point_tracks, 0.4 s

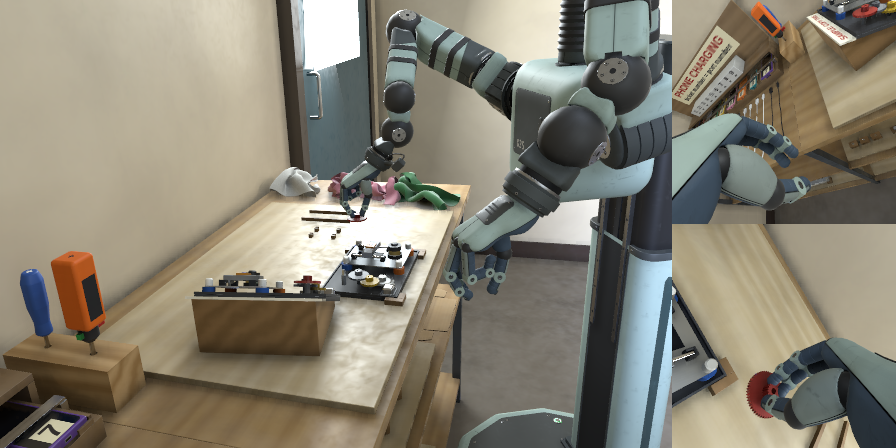R 48 -27 1321, 7 94 34, -100 5 8, 6, tips 13 29 104, 20 50 105, 5 46 105, -9 36 47. L 173 76 706, 7 93 36, 99 -11 9, 20, tips 12 -23 104, 20 -56 106, 5 -55 105, -8 -34 55. Base. Camera 527, -6 -94 -35
0: (352.9, 159.5, 1.280)
1: (361.9, 210.9, 1.320)
2: (350.3, 211.5, 1.322)
3: (0.013, 0.029, 0.104)
4: (0.020, 0.050, 0.105)
5: (0.005, 0.046, 0.105)
6: (-0.009, 0.036, 0.047)
10: (479.9, 191.4, 0.662)
11: (493.9, 283.8, 0.707)
12: (461.9, 287.7, 0.704)
13: (0.012, -0.023, 0.104)
14: (0.020, -0.056, 0.106)
15: (0.005, -0.055, 0.105)
16: (-0.008, -0.034, 0.055)
base: (0.000, 0.000, 0.000)

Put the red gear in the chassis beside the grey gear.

0: (347.4, 171.0, 1.190)
1: (355.6, 226.1, 1.229)
2: (346.1, 226.7, 1.229)
3: (0.013, 0.034, 0.103)
4: (0.019, 0.046, 0.103)
5: (0.005, 0.043, 0.104)
6: (-0.009, 0.036, 0.048)
10: (480.0, 191.8, 0.662)
11: (494.2, 284.2, 0.707)
12: (461.8, 288.1, 0.703)
13: (0.012, -0.023, 0.105)
15: (0.005, -0.056, 0.105)
